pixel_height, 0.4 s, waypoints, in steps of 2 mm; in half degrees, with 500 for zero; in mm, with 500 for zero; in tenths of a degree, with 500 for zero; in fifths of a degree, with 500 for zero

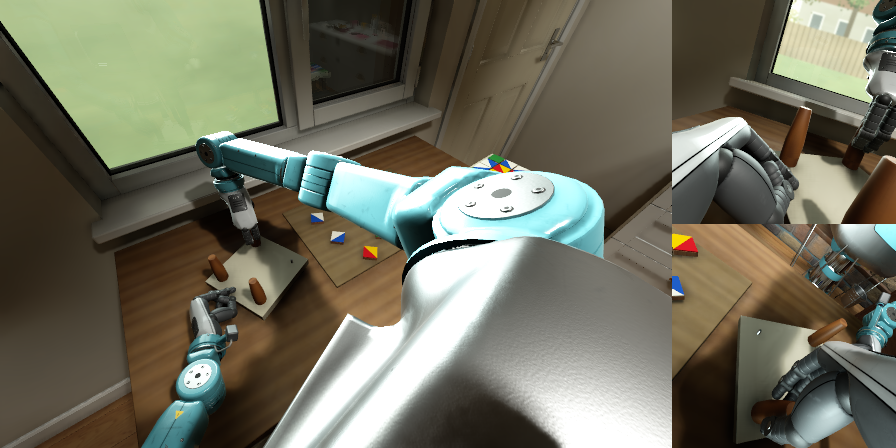R -220 519 471, -9 96 28, 32 29 -90, 21, tips 16 28 125, 21 65 126, 4 64 126. L -250 572 320, 32 46 83, 89 16 -43, 0, tips 21 -44 80, 17 -48 125, 6 -43 74. Base. Head -57 47. Camera 1383, 0 73 69, 100 0 0

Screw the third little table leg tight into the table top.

R252229431500471500483t502516494i499492497m500498498 L231293400498500500500t501499500i497490502m500500500 B500500500
